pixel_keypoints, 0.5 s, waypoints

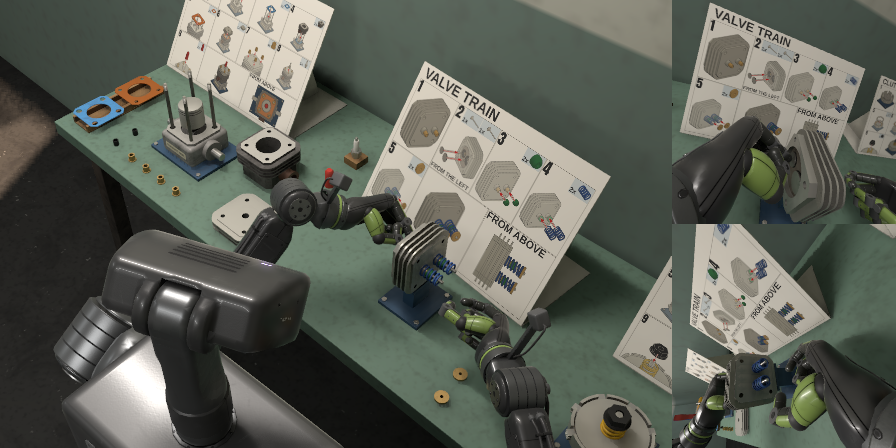R 188 125 1312, -70 -48 53, 62 -3 78, 21, tips 17 22 106, 17 72 108, 7 44 74, -10 40 66, -21 39 59. L 130 33 1390, 70 71 9, -52 60 -60, 0, tips 21 -44 80, 17 -51 125, 6 -44 74, -10 -40 66, -22 -39 60. Base. Camera 1127, 0 -70 -71

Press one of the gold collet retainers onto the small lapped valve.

R682662486609638496620627492t500500500i500500499m500500500r500500500l501500499 L526453501t500500500i499495501m500500500r500500500l500500501 B500500500
